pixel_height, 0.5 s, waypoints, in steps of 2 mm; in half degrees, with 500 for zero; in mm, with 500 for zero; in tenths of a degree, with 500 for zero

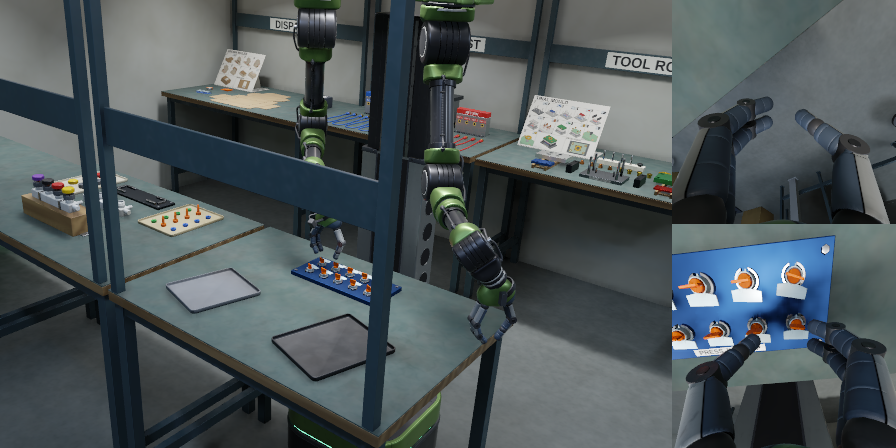R 7 838 1867, -2 100 1, -78 -2 62, 52, tips 0 -35 146, 12 34 147, -12 33 147. L 406 814 1359, 0 100 0, 98 0 20, 24, tips 0 21 145, 12 -20 147, -12 -20 146. Base. Camera 1727, 2 37 93, 100 -4 0

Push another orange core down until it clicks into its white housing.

R325255436500500500499t500500499i500500500m500499500 L489334456500500500499t500499500i500499500m500500500 B500500500
